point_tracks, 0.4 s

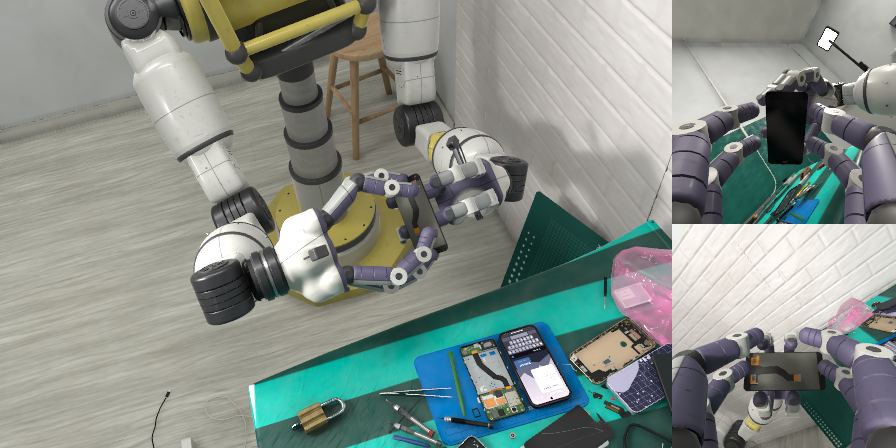R 131 -10 1049, 93 -35 13, 36 93 -7, 51, tips 29 -42 232, 29 35 231, -29 70 235, -29 -70 235. L 155 -31 1108, -64 20 -75, -68 32 66, 75, tips 29 50 235, 29 -50 235, -29 -50 235, -29 50 234. Camera 1011, -13 -65 -75
0: (346.7, 242.3, 1.034)
1: (405.0, 197.0, 1.052)
2: (420.8, 236.6, 1.047)
3: (0.029, -0.042, 0.232)
4: (0.029, 0.035, 0.231)
5: (-0.029, 0.070, 0.235)
6: (-0.029, -0.070, 0.235)
10: (456.1, 194.3, 1.197)
11: (402.7, 214.4, 1.139)
12: (444.0, 196.3, 1.077)
13: (0.029, 0.050, 0.235)
14: (0.029, -0.050, 0.235)
15: (-0.029, -0.050, 0.235)
16: (-0.029, 0.050, 0.234)

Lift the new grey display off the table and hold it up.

0: (346.7, 242.3, 1.034)
1: (405.1, 197.1, 1.052)
2: (420.8, 236.4, 1.047)
5: (-0.029, 0.045, 0.232)
6: (-0.029, -0.045, 0.232)
10: (455.6, 195.8, 1.198)
11: (408.0, 212.8, 1.130)
12: (436.0, 200.8, 1.087)
13: (0.029, 0.033, 0.235)
14: (0.029, -0.033, 0.235)
15: (-0.029, -0.033, 0.235)
16: (-0.029, 0.034, 0.234)
